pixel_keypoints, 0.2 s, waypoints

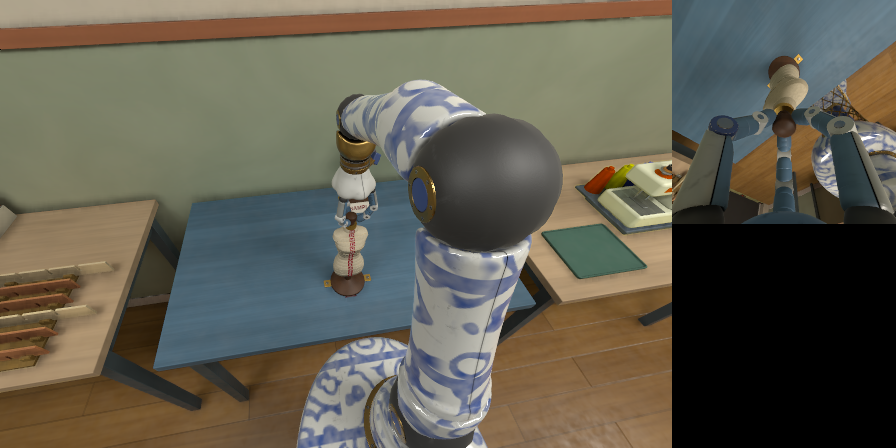R 37 -18 674, 0 66 75, 43 68 -59, 21, tips 0 -18 146, 16 9 146, -16 10 145. Base. Camera 803, 0 -66 -76

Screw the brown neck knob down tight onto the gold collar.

R517429500508478502520497498t500499500i501500500m499501500 B500499500
